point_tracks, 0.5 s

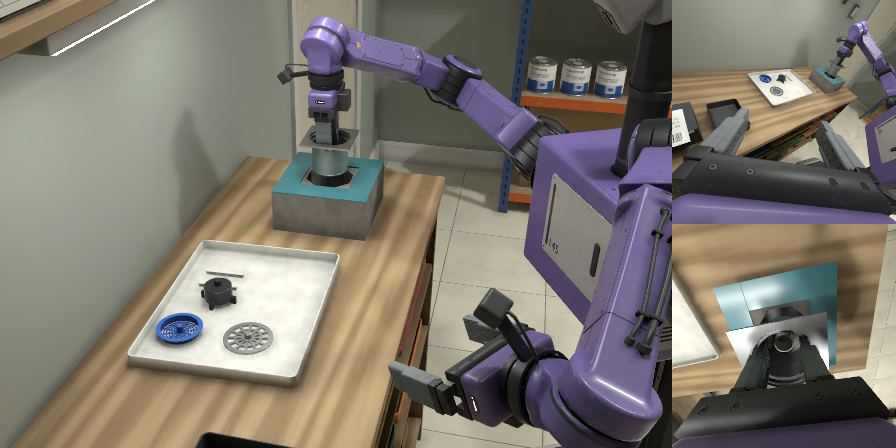R -16 -160 1545, 2 86 50, 24 -49 84, 43. L 108 134 806, -51 -7 86, 80 -41 44, 94. Base. Camera 793, 0 -87 -50
0: (325.2, 85.9, 1.485)
1: (322.9, 149.6, 1.519)
2: (330.8, 136.9, 1.571)
10: (521.0, 379.7, 0.703)
11: (478.2, 325.9, 0.831)
12: (397.1, 378.3, 0.781)
base: (0.000, 0.000, 0.000)

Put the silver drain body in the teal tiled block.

0: (324.9, 97.0, 1.497)
1: (322.2, 161.6, 1.524)
2: (332.3, 145.7, 1.589)
10: (521.2, 379.8, 0.703)
11: (478.4, 326.0, 0.831)
12: (397.2, 378.4, 0.781)
